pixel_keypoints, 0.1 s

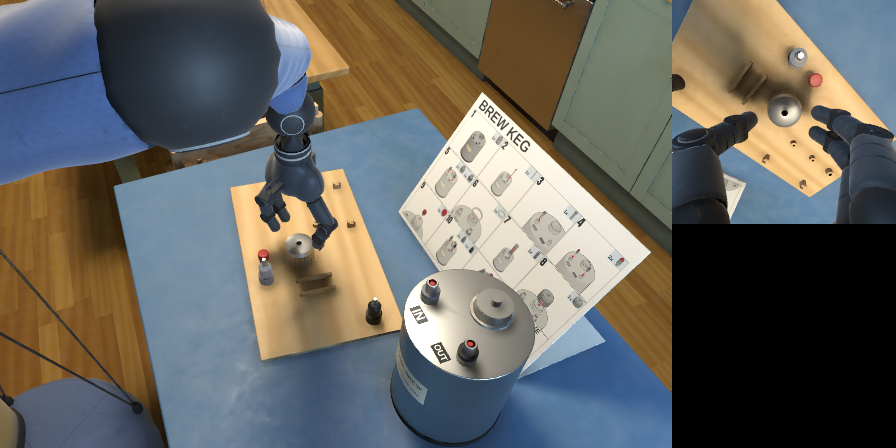R -70 9 1020, 0 68 73, -80 -44 41, 70, tips 0 -47 177, 15 45 178, -15 46 178. Base. Camera 845, 0 -68 -73

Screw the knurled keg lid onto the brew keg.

R458440506481526505441493506t500500500i500500500m500500501 B500500500
